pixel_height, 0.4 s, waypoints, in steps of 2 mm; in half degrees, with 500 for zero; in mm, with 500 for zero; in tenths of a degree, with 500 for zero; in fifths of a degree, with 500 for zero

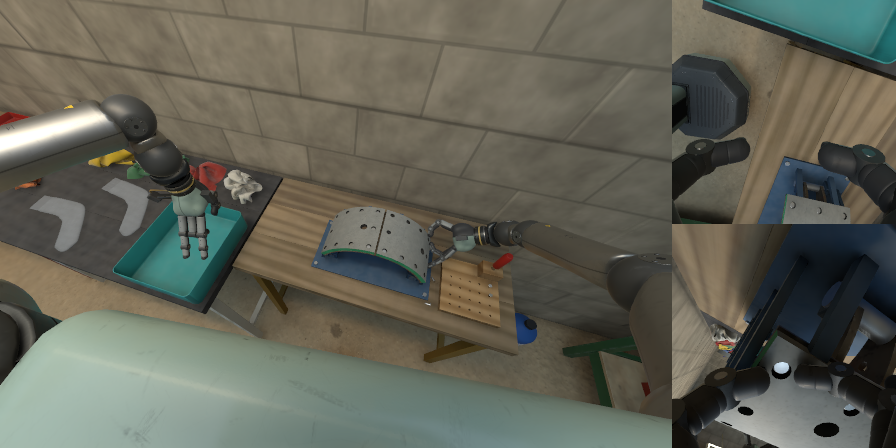R 322 738 426, -78 58 24, 11 50 -86, 15, tips 0 -19 128, 23 86 141, 0 14 130, -23 85 142. L -341 555 374, 1 100 0, 7 0 100, 45, tips 0 33 129, 23 -103 129, 0 -31 131, -23 -102 130. Base. Head 10 56. Camera 1649, 0 83 56, 100 0 0

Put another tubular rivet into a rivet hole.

R437239465490516497510t500497501i500512493m500505501r500513491 L211223547500500500499t500500500i500500500m500499501r500500500 B500500500 E501500
